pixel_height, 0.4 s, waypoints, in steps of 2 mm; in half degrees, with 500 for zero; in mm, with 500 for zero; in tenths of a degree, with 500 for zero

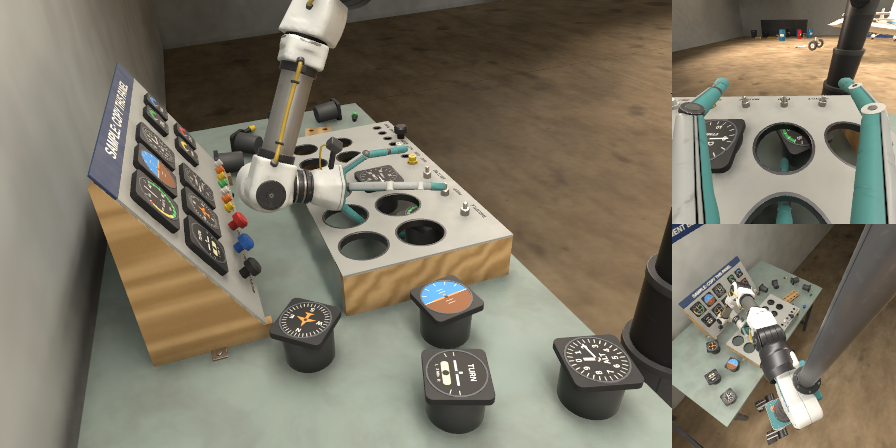R 108 482 878, 93 24 26, 11 49 -86, 175, tips 0 -96 200, 83 48 200, -83 49 199. Base. Camera 1392, -4 53 85, 100 8 0

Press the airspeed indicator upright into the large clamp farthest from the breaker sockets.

R397184463498496505500i500500500m502499501 B500500500
